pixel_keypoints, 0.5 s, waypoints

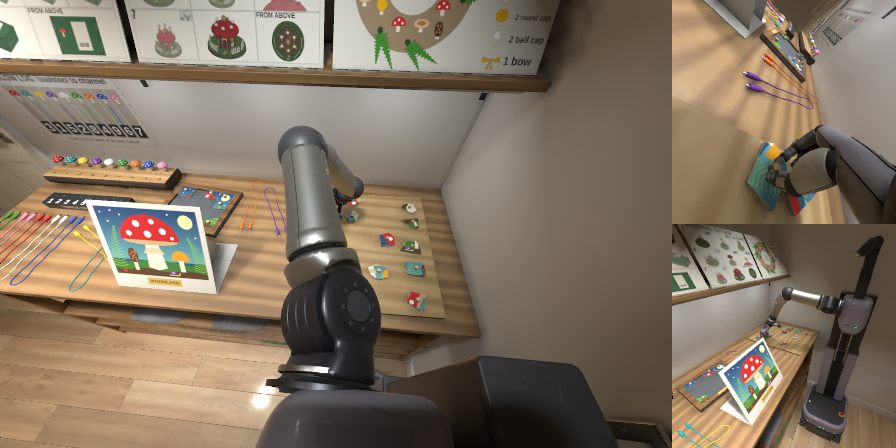R -40 -31 844, 0 62 79, -86 -40 31, 1, tips 12 29 104, 13 49 106, 5 37 61, -8 34 54. Base. Head -85 52. Camera 682, 0 -61 -79

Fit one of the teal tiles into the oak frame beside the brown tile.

R484442466487479472485478468t501508498i501493498m500500496r500500497 B500500500
